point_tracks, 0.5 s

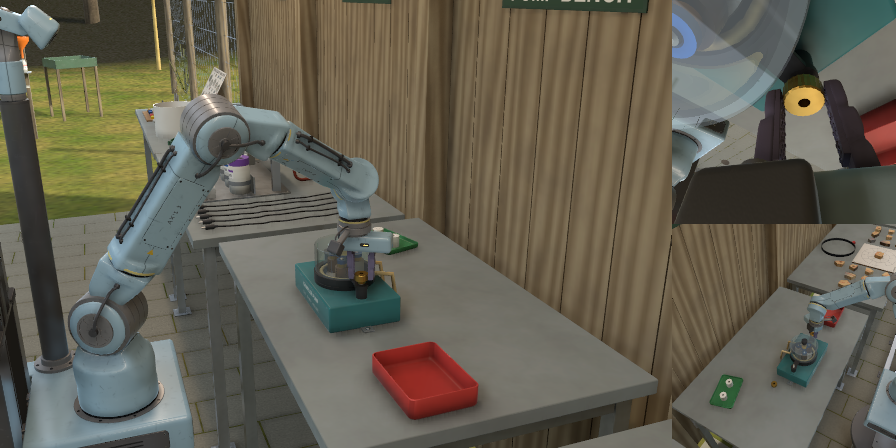R 38 100 1433, 1 95 31, 98 5 -20, 29. Base. Camera 671, -1 -95 -32
0: (353.2, 216.2, 1.395)
1: (342.1, 270.6, 1.438)
2: (365.1, 272.1, 1.428)
base: (0.000, 0.000, 0.000)

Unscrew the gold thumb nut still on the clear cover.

0: (356.0, 218.6, 1.383)
1: (350.0, 277.3, 1.406)
2: (362.6, 271.5, 1.435)
